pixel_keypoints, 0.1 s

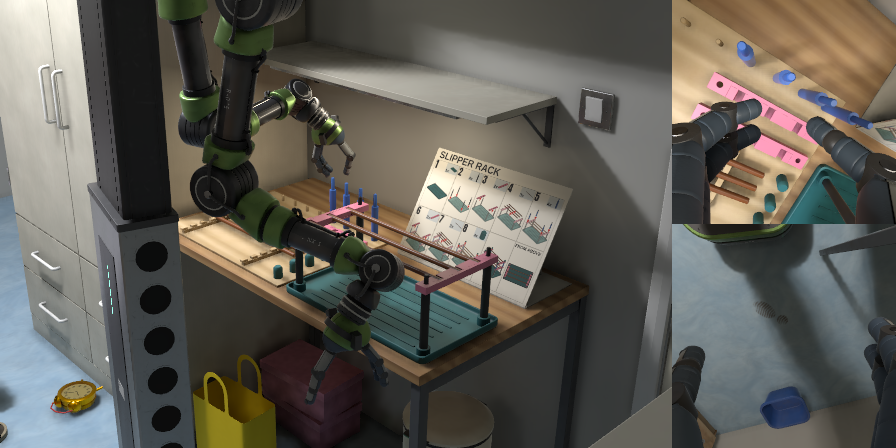R 20 302 1658, 0 92 39, 89 -18 42, 126, tips 0 -75 146, 12 74 147, -12 74 147. L 2 -148 2419, 21 81 55, 91 3 -40, 36, tips 0 27 146, 12 -26 147, -12 -26 147. Base. Camera 1007, 0 -92 -39

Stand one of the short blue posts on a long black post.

R510656500474755500543726500i500500500m500500500 L489360522509414523486417520t500500500i500500500m500500500 B500500500
